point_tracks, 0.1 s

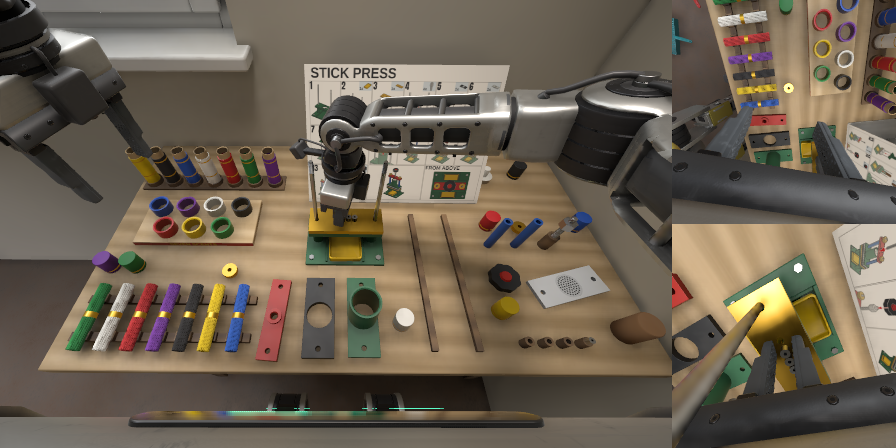R 9 -18 550, -2 57 82, 27 -79 55, 19. L -261 -66 322, 0 58 82, 34 -77 54, 69. Base. Head 0 55. Camera 536, 0 -57 -82
0: (341.9, 170.9, 0.452)
1: (337.2, 221.8, 0.539)
2: (342.2, 206.7, 0.561)
10: (17.4, 58.1, 0.224)
11: (141.4, 143.8, 0.346)
12: (81.8, 193.9, 0.298)
base: (0.000, 0.000, 0.000)
head: (0.001, 0.961)

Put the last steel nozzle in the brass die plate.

0: (342.0, 166.3, 0.444)
1: (337.2, 218.9, 0.531)
2: (342.3, 203.7, 0.553)
10: (17.5, 58.0, 0.224)
11: (141.4, 143.8, 0.346)
12: (81.8, 193.8, 0.298)
